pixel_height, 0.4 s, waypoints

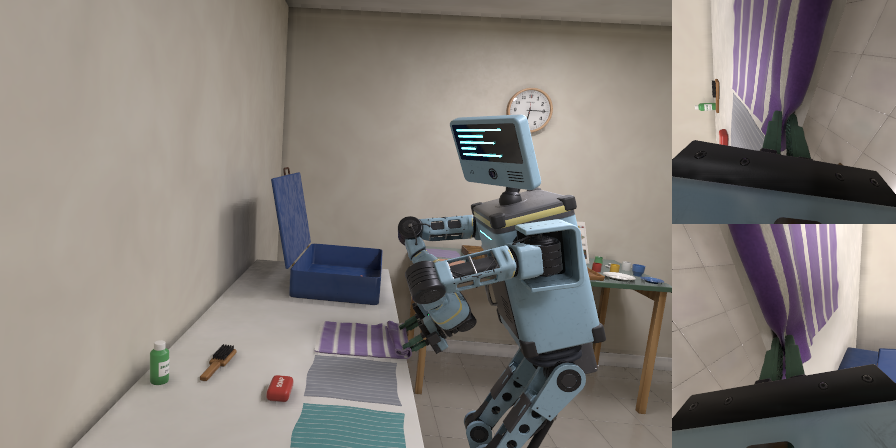R 291 641 1678, -79 61 7, -61 -79 5, 6. L 280 642 1501, -81 59 5, 59 81 -4, 8. Base. Camera 662, 1 16 99, 100 -6 0

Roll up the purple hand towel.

R405326025500500497494 L409347024499500494492 B500500500
